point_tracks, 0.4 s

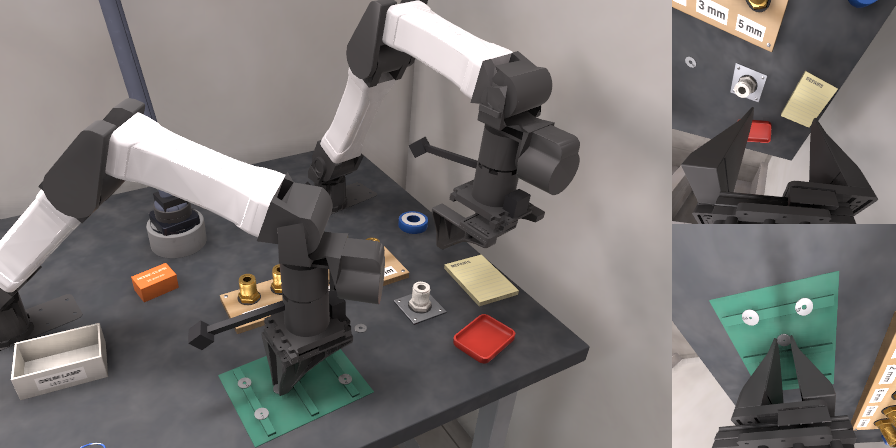R -74 210 760, 1 83 56, -49 -48 73, 17. L 187 13 875, -3 81 58, 80 -33 50, 75. Camera 607, -1 -83 -55
0: (272.5, 314.2, 0.693)
1: (285.1, 391.5, 0.747)
2: (273.2, 372.4, 0.774)
10: (471.1, 162.7, 0.806)
11: (479.3, 221.3, 0.899)
12: (435.9, 242.6, 0.852)

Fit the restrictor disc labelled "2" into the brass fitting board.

0: (263.6, 316.7, 0.690)
1: (282.2, 391.2, 0.747)
2: (271.0, 373.2, 0.772)
10: (471.0, 162.7, 0.806)
11: (479.2, 221.4, 0.899)
12: (435.9, 242.6, 0.852)
